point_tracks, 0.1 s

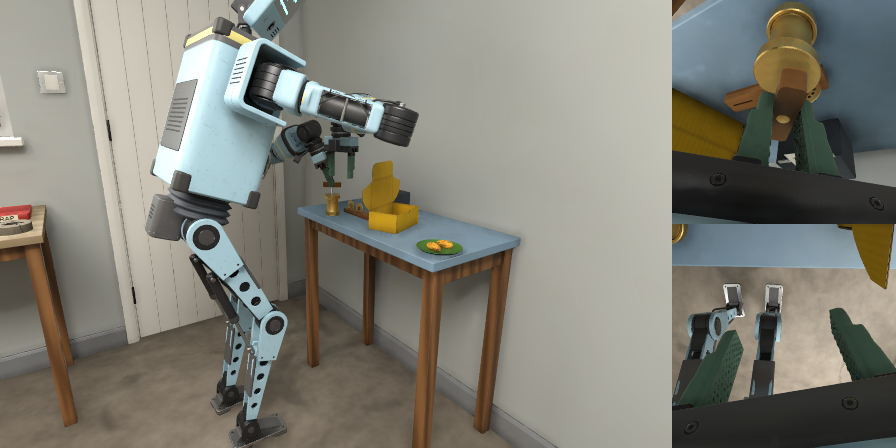R 16 -168 1331, 0 96 27, 74 18 -64, 71. L -17 -156 1513, 39 89 22, 10 -28 96, 17. Base. Camera 1140, 0 -96 -28
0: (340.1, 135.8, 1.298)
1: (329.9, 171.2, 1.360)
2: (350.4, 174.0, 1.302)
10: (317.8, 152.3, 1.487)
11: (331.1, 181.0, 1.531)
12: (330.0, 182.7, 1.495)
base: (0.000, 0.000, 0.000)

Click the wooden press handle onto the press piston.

0: (340.2, 135.8, 1.298)
1: (329.9, 171.2, 1.360)
2: (350.4, 174.0, 1.302)
10: (318.1, 155.0, 1.489)
11: (331.2, 184.0, 1.525)
12: (330.6, 185.0, 1.506)
